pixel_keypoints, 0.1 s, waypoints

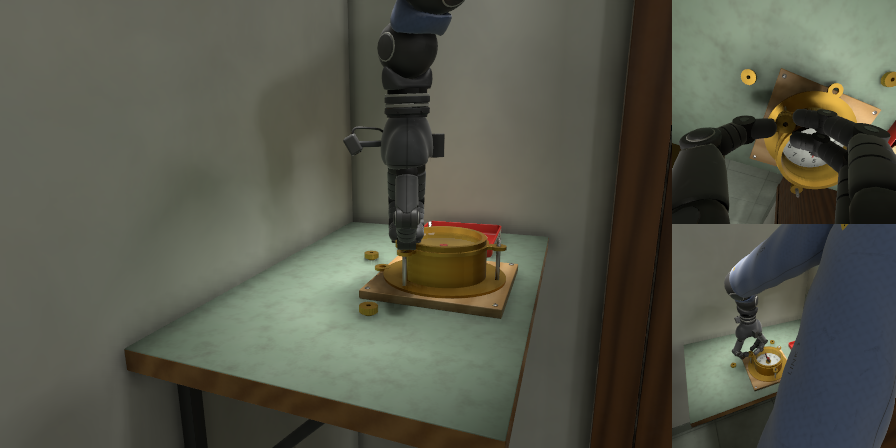R 100 27 713, 3 97 23, 13 -23 96, 17, tips 0 -20 159, 15 19 161, -15 18 160. Base. Camera 279, -3 -97 -23

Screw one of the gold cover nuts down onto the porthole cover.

R569402499569532502569523496t500498500i500501499m500492500 B500500500
